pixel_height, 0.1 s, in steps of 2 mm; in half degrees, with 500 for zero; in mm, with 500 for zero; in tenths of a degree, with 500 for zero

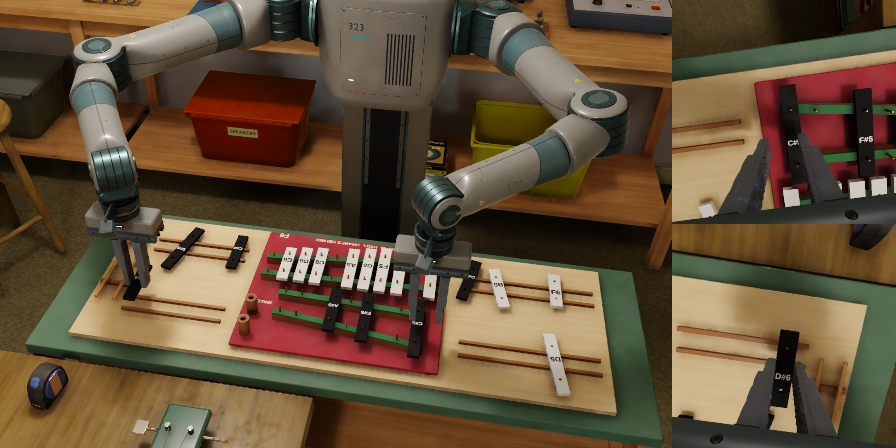R -378 1006 1052, 0 100 0, -98 0 18, 21. L 175 1000 957, 0 100 0, -99 1 17, 35. Base. Camera 1909, 1 64 77, 100 -1 0

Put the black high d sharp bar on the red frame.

R168275458500500500479 L452317455501496501500 B500500500
